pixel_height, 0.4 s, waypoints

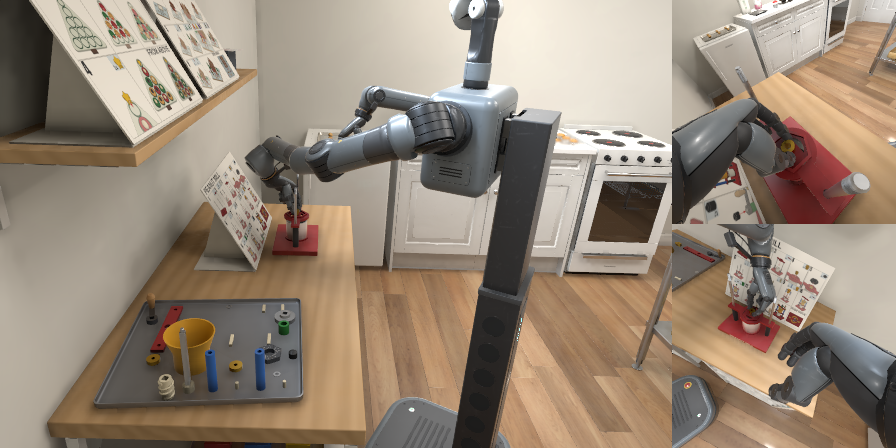R 78 467 1708, 21 94 -27, -98 21 -4, 40, tips 17 18 124, 26 75 125, 6 75 124, -15 75 121. L -122 616 1537, 33 92 -22, -29 -12 -95, 5, tips 16 -32 123, 25 -62 124, 6 -45 63, -14 -43 56. Base. Camera 739, 1 40 92, 100 -3 0

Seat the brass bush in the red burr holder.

R352154273501500500499t500500500i500500500m500500500r500500500 L294209122503500503495t504489497i499511496m500500500r500500500 B500500500
